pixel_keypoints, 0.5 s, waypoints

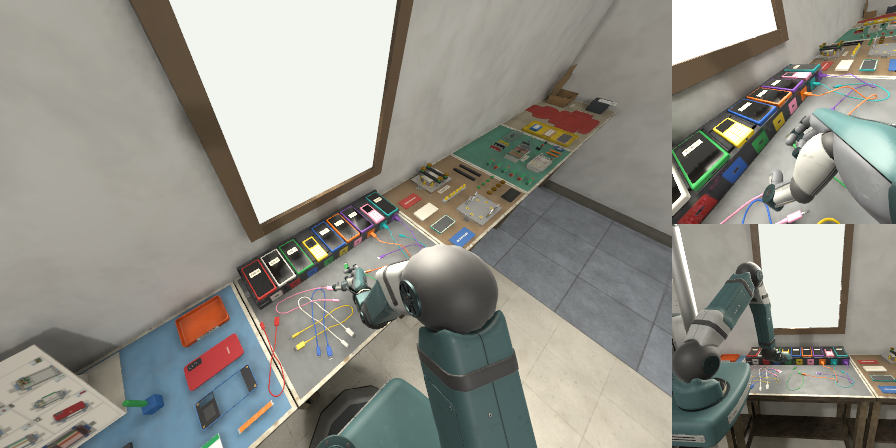R 12 188 792, -70 14 70, 55 -51 66, 28, tips 16 17 108, 16 75 108, 6 44 74. Base. Head 52 50. Camera 825, 0 -64 -77

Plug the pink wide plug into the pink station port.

R526573509498582506504577499t501505498i500496500m500500500 B500500500
